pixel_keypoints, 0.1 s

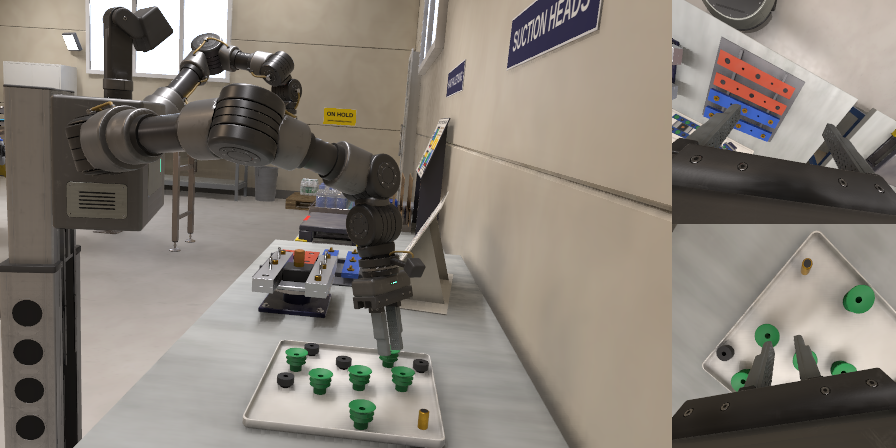R 92 206 976, 13 99 0, -63 9 -77, 27. L -167 -210 1819, -7 98 17, -16 -18 97, 110. Base. Camera 450, 7 -98 -18

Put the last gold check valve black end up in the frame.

R559598443577702442562714440 L449343500 B500500500
